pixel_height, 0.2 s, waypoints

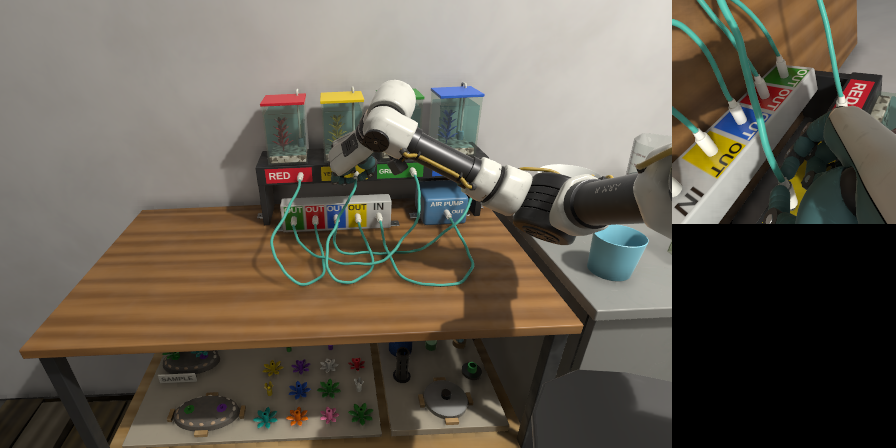R 29 346 835, 18 74 64, -97 26 -2, 1, tips 19 34 107, 19 55 107, 6 44 66, -10 40 59, -21 40 53. Base. Camera 466, -2 48 88, 100 4 0

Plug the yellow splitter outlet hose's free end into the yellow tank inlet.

R356177122501500500499t500512495i502490496m500500498r500501499l500501499
